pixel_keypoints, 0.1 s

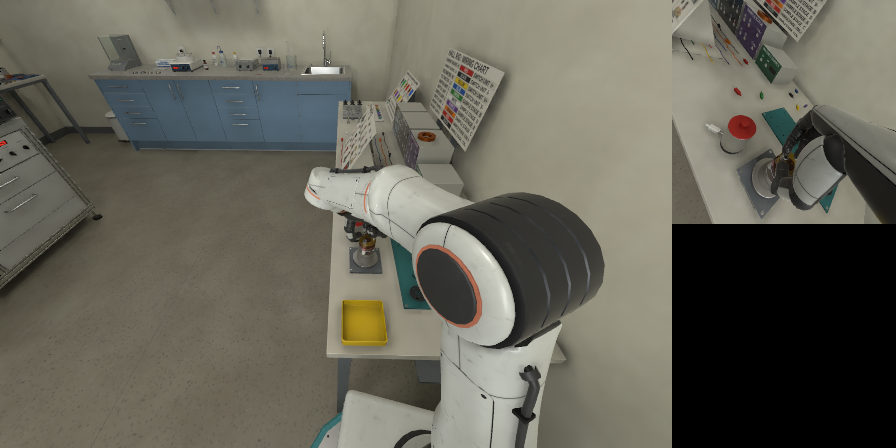R 92 40 799, 3 71 70, 88 -35 32, 5, tips 25 48 154, 26 86 157, 9 62 106, -14 57 94, -30 55 85. Camera 682, 0 -73 -68

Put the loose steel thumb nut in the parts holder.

R529475500525518502529516498t500505500i500495500m500500499r500500500l500500500
